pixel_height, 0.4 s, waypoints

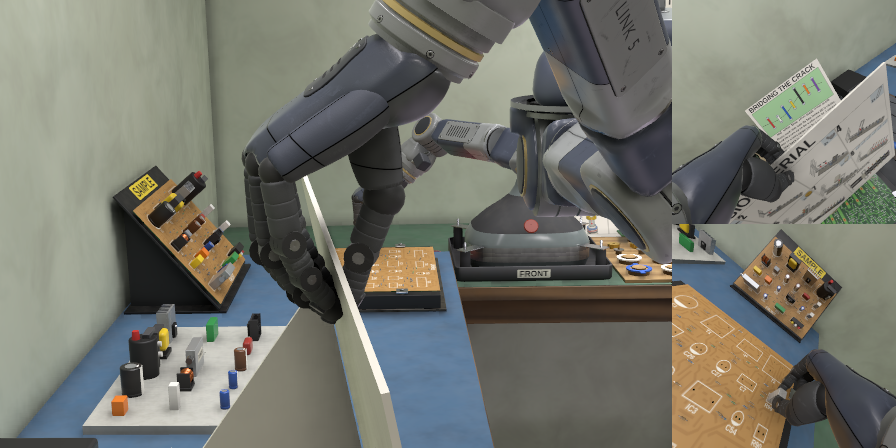R 53 466 1896, -8 100 -1, -100 -8 2, 0, tips 16 36 125, 16 58 126, 6 45 63, -10 43 56, -22 41 51. L -5 154 521, 6 99 8, 100 -5 -7, 0, tips 15 -40 123, 21 -52 125, 5 -50 124, -12 -48 122, -28 -50 109. Base. Camera 531, -1 22 97, 100 3 0

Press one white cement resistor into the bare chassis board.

R369235067500500500499t501516495i503485494m500500500r500500500l500500500 L334281378t502467482i498524486m499506496r501504498l500500500 B500500500
